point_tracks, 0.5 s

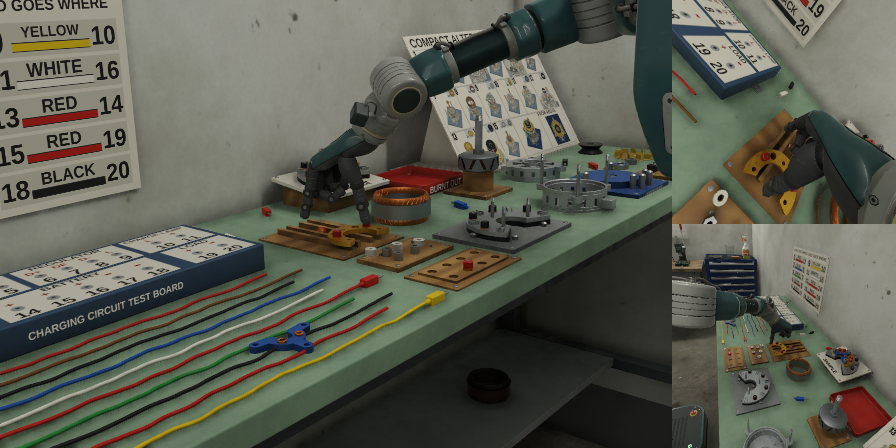R -1 -18 1269, 4 96 26, -90 -8 43, 60, tips 15 -4 125, 19 100 126, 5 42 87, -10 40 66, -22 39 59. Base. Camera 368, -4 -96 -27
0: (331.3, 136.3, 1.237)
1: (357.6, 213.5, 1.252)
2: (312.1, 209.9, 1.286)
3: (0.015, -0.004, 0.125)
4: (0.019, 0.100, 0.126)
5: (0.005, 0.042, 0.087)
6: (-0.010, 0.040, 0.066)
7: (-0.022, 0.039, 0.059)
base: (0.000, 0.000, 0.000)

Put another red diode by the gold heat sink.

0: (331.2, 135.5, 1.238)
1: (360.1, 212.9, 1.250)
2: (309.5, 208.9, 1.288)
3: (0.015, -0.007, 0.124)
4: (0.015, 0.100, 0.125)
5: (0.006, 0.043, 0.075)
7: (-0.021, 0.040, 0.059)
